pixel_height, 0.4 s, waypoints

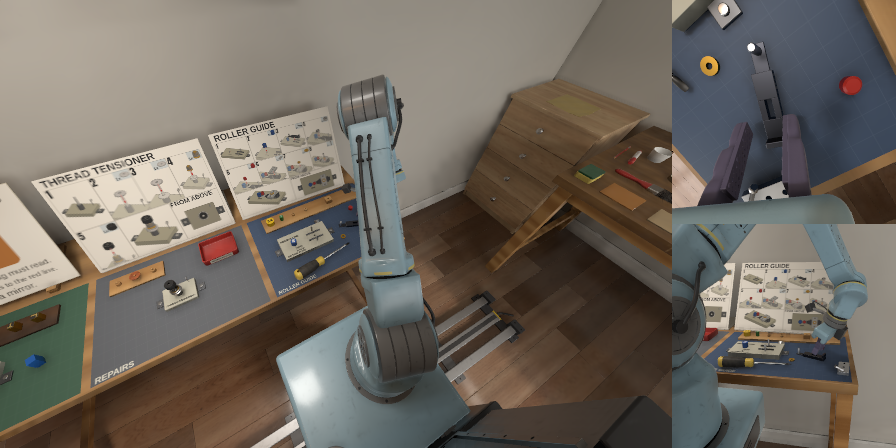R 84 677 583, -40 92 -5, -11 0 99, 30. Camera 714, 0 78 62, 100 0 0

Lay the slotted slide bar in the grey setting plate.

R358217020
